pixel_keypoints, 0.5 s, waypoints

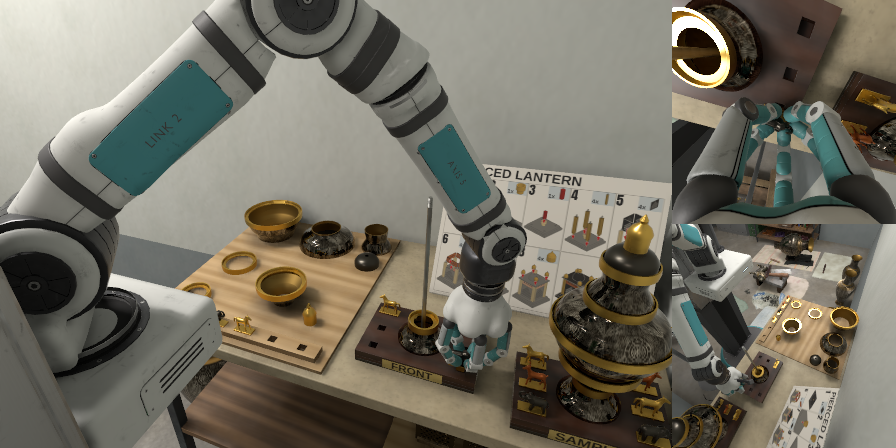R 227 226 771, 2 84 54, 50 46 -74, 16, tips 0 -18 147, 13 -4 145, 8 13 145, -8 11 144, -19 -5 146. Base. Camera 641, -5 -88 -48

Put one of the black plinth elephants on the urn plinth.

R641623507624691503637708509t500503498i500500499m500498499r500500500l506498498 B500500500
